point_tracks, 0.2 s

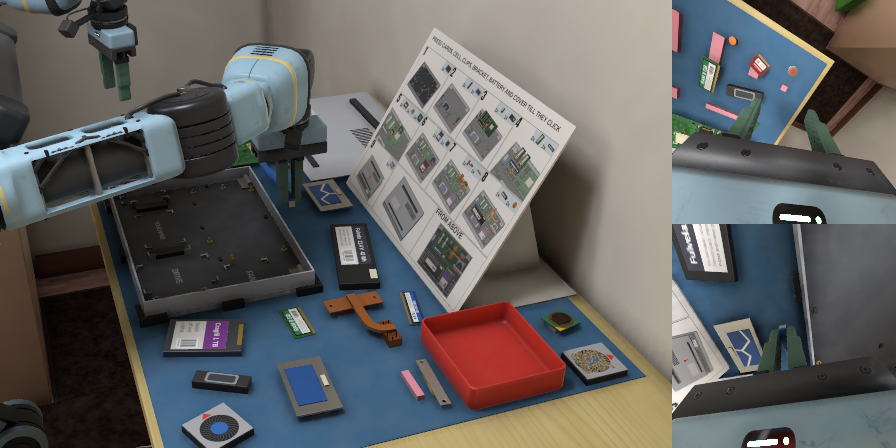R -74 -50 1481, -1 86 50, -94 17 -31, 10. L -406 -253 1707, -1 86 50, -57 -42 71, 61. Base. Camera 734, 1 -87 -50
0: (287.5, 123.7, 1.421)
1: (297.7, 190.7, 1.486)
2: (280.1, 193.7, 1.477)
10: (108.4, 23.6, 1.647)
11: (107.3, 79.8, 1.736)
12: (124.7, 93.6, 1.678)
base: (0.000, 0.000, 0.000)

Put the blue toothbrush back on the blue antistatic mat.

0: (287.5, 130.4, 1.426)
1: (294.9, 197.2, 1.490)
2: (283.2, 199.2, 1.484)
10: (108.3, 23.6, 1.647)
11: (107.2, 79.8, 1.736)
12: (124.6, 93.6, 1.678)
